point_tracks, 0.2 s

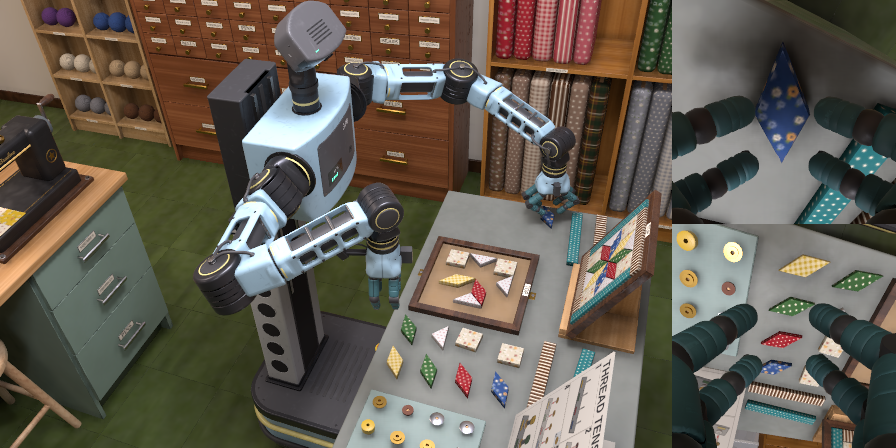R 99 138 1356, 10 76 65, 12 -65 75, 30, tips 19 -23 131, 19 23 131, -19 23 131, -19 -23 131. L 570 -32 1856, 10 76 64, 100 -9 -5, 29, tips 19 22 109, 19 -22 109, -19 -23 109, -19 23 109. Base. Camera 1250, -10 -76 -64
0: (382.4, 248.6, 1.278)
1: (384.9, 302.9, 1.337)
2: (386.5, 284.4, 1.374)
3: (0.019, -0.023, 0.131)
4: (0.019, 0.023, 0.131)
5: (-0.019, 0.023, 0.131)
6: (-0.019, -0.023, 0.131)
10: (552.2, 175.1, 1.779)
11: (556.7, 210.3, 1.855)
12: (538.4, 211.9, 1.857)
13: (0.019, 0.022, 0.109)
14: (0.019, -0.022, 0.109)
15: (-0.019, -0.023, 0.109)
16: (-0.019, 0.023, 0.109)
base: (0.000, 0.000, 0.000)

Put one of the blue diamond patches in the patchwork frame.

0: (382.4, 248.6, 1.278)
1: (384.9, 303.0, 1.337)
2: (386.5, 284.3, 1.374)
3: (0.019, -0.024, 0.132)
10: (551.3, 181.0, 1.791)
11: (555.9, 215.7, 1.867)
12: (537.7, 217.3, 1.870)
13: (0.019, 0.023, 0.109)
14: (0.019, -0.023, 0.109)
16: (-0.019, 0.022, 0.109)
